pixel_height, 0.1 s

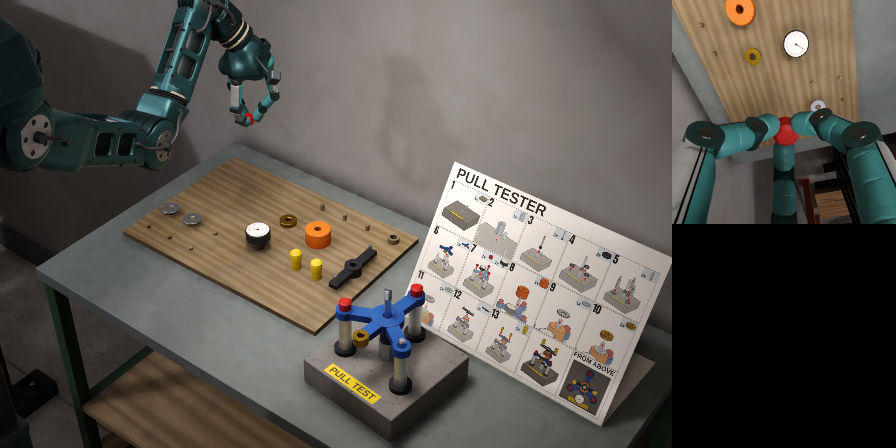R -171 982 1618, -1 100 0, -99 -1 -13, 13, tips 0 -13 151, 13 8 152, -15 8 151. Base. Camera 1271, -1 61 79, 100 1 0

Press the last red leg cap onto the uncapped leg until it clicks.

R274124289500513499515t500528481i462480467m537479468 B500500500
